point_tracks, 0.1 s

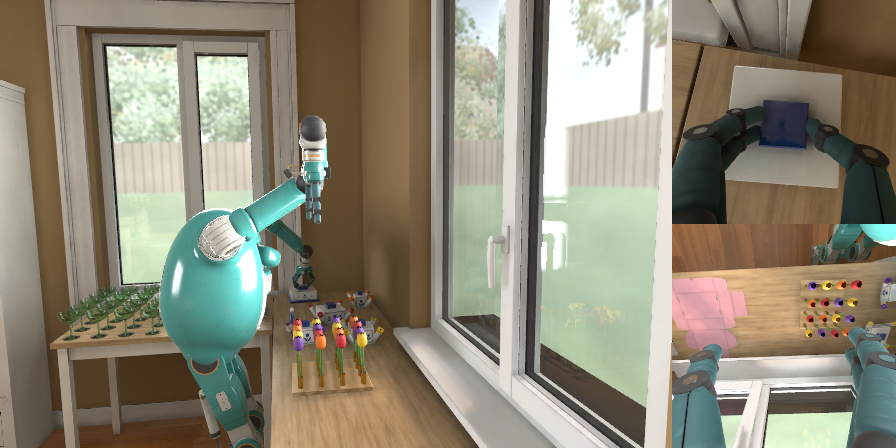R -58 -22 1200, 2 99 10, -14 -10 99, 126, tips 0 -75 146, 12 74 147, -12 74 147. L -183 338 2414, -12 83 55, 97 -3 25, 40, tips 0 30 145, 12 -26 146, -12 -29 147. Base. Camera 656, -2 -99 -10
0: (312.8, 170.9, 1.188)
1: (316.6, 217.2, 1.128)
2: (311.7, 213.0, 1.272)
3: (0.000, -0.075, 0.146)
4: (0.012, 0.074, 0.147)
5: (-0.012, 0.074, 0.147)
10: (303.5, 267.4, 2.348)
11: (307.2, 283.8, 2.422)
12: (296.4, 284.6, 2.407)
13: (0.000, 0.030, 0.145)
14: (0.012, -0.026, 0.146)
15: (-0.012, -0.029, 0.147)
base: (0.000, 0.000, 0.000)

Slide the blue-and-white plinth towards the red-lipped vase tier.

10: (304.2, 268.4, 2.323)
11: (306.1, 285.2, 2.395)
12: (297.9, 286.0, 2.380)
13: (0.000, -0.001, 0.133)
14: (0.012, -0.002, 0.138)
15: (-0.012, -0.004, 0.138)
